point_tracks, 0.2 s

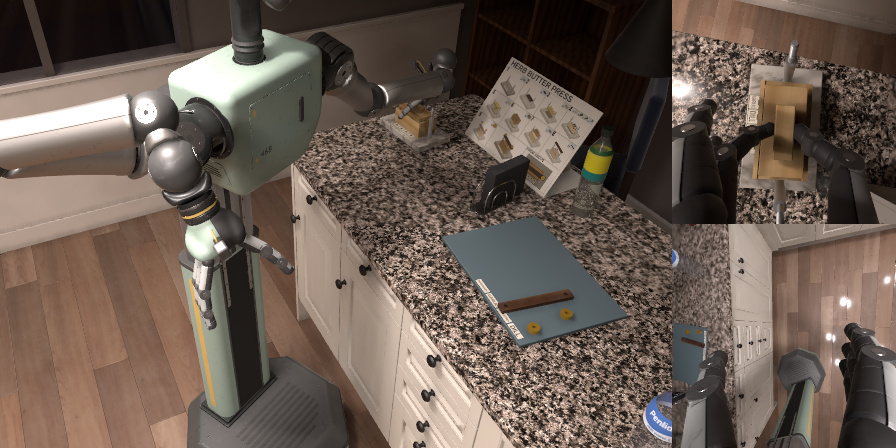R -144 106 1030, 38 82 43, -84 50 -22, 126, tips 0 -75 145, 23 74 147, 0 74 147, -23 74 147. L 278 -412 2201, -26 42 87, 84 -34 42, 17, tips 0 18 144, 23 -80 145, 0 -16 145, -23 -81 144. Base. Camera 1187, 1 -77 -63
0: (210.7, 228.2, 0.978)
1: (284.1, 265.5, 1.045)
2: (205.4, 313.1, 1.014)
3: (0.000, -0.075, 0.145)
4: (0.023, 0.074, 0.147)
5: (0.000, 0.074, 0.147)
6: (-0.023, 0.074, 0.147)
10: (429.2, 81.9, 2.097)
11: (420.0, 101.9, 2.209)
12: (411.6, 104.7, 2.194)
13: (0.000, 0.018, 0.144)
14: (0.023, -0.080, 0.145)
15: (0.000, -0.016, 0.145)
16: (-0.023, -0.081, 0.144)
base: (0.000, 0.000, 0.000)

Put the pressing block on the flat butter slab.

10: (429.2, 83.1, 2.100)
11: (418.4, 103.6, 2.209)
12: (413.4, 105.3, 2.200)
13: (0.000, 0.007, 0.139)
14: (0.023, -0.079, 0.145)
15: (0.000, 0.001, 0.139)
